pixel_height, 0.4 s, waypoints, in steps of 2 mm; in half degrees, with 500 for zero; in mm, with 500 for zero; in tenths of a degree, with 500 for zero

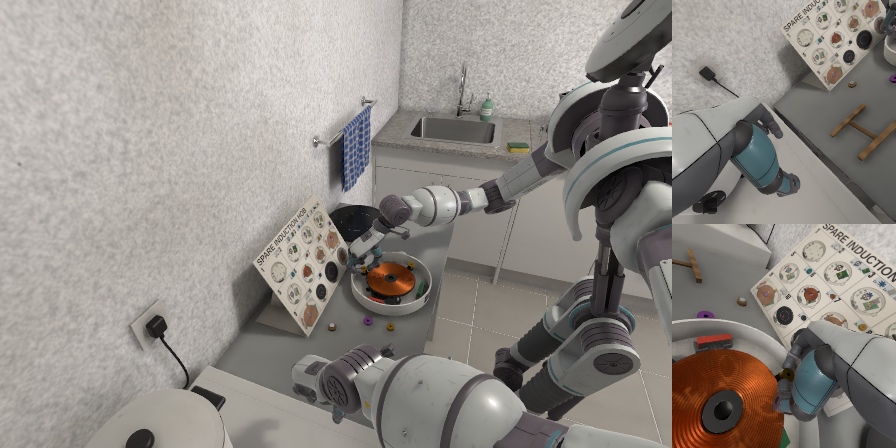R 62 875 989, -1 100 0, -96 -1 -27, 9, tips 24 36 133, 27 76 135, 9 54 91. L -66 747 433, -1 100 0, 77 1 -63, 50, tips 21 -10 153, 21 -106 155, 8 -54 93. Base. Camera 1702, -2 56 83, 100 4 0

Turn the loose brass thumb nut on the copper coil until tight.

R363270413500594501491t501506498i500495498m500500494 L318400477500501499499t500500500i500500500m500500499 B500500500
